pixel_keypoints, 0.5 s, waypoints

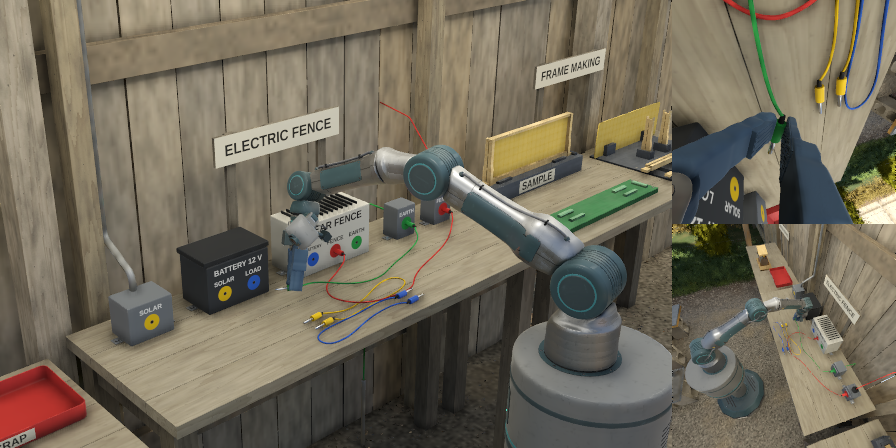R -101 154 2251, -12 99 2, 28 6 -96, 12. Base. Camera 1111, 0 -92 -40

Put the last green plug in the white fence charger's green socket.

R515478522503541532502545536 B500500500
